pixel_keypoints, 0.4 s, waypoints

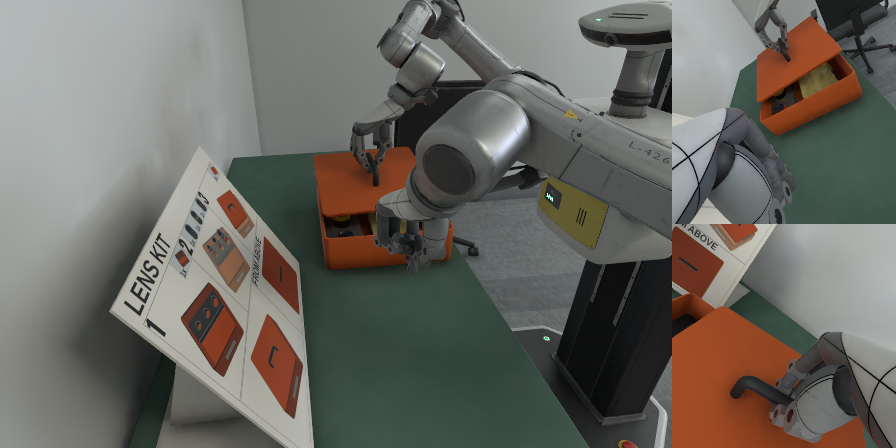R 84 -134 935, 4 87 49, -100 8 -6, 0, tips 18 45 133, 25 59 135, 6 55 135, -12 63 130. L 103 59 558, 3 87 49, 35 45 -82, 0, tips 23 -48 87, 19 -51 134, 6 -47 81, -11 -44 72. Base. Camera 1300, -3 -87 -49

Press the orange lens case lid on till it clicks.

R542344435544426439536427438t498510496i499493498m500496498r500500500 L580443499577568499570556499t500500500i500500500m500500500r500501500 B500500500
